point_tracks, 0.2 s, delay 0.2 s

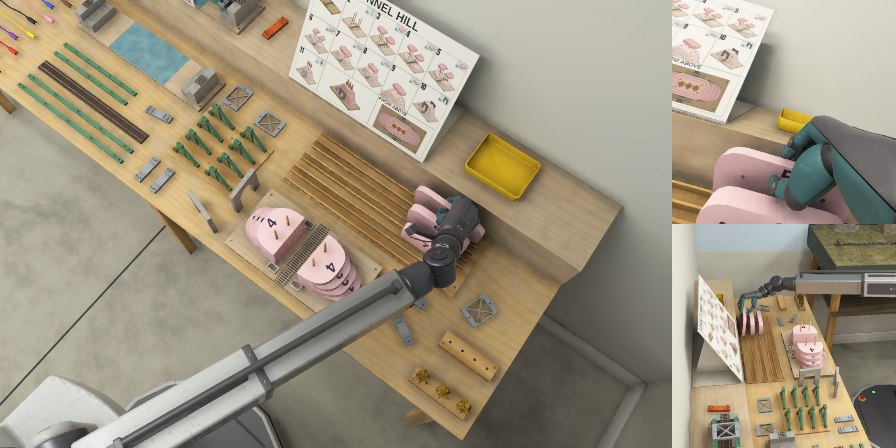R 272 -45 1396, -6 -23 97, 68 -72 -13, 12, tips 15 28 122, 21 56 121, 4 55 123, -12 57 118, -28 67 108. Base. Camera 1386, 0 -36 -93
0: (460.9, 215.1, 1.279)
1: (442.8, 209.1, 1.398)
2: (452.2, 199.4, 1.394)
3: (0.015, 0.028, 0.122)
4: (0.021, 0.056, 0.121)
5: (0.004, 0.055, 0.123)
6: (-0.012, 0.057, 0.118)
7: (-0.028, 0.067, 0.108)
base: (0.000, 0.000, 0.000)

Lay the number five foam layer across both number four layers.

0: (467.6, 202.6, 1.213)
1: (450.0, 195.4, 1.330)
2: (456.2, 189.0, 1.328)
3: (0.016, 0.047, 0.117)
4: (0.020, 0.049, 0.119)
5: (0.004, 0.047, 0.120)
6: (-0.012, 0.058, 0.118)
